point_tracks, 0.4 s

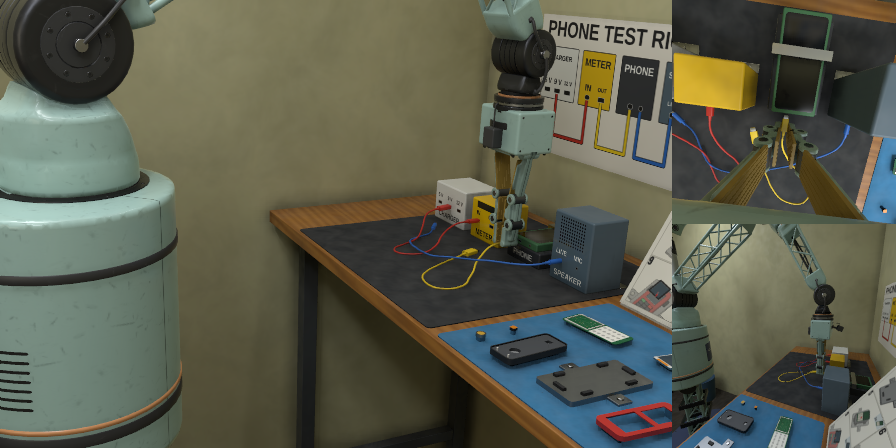R 323 17 1539, -3 96 29, 41 28 -87, 11. Base. Camera 523, 3 -95 -30
0: (510.8, 170.4, 1.504)
1: (500.1, 229.5, 1.552)
2: (509.7, 234.2, 1.525)
base: (0.000, 0.000, 0.000)

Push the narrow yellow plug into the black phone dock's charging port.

0: (514.4, 170.1, 1.508)
1: (505.6, 229.8, 1.552)
2: (511.9, 232.9, 1.534)
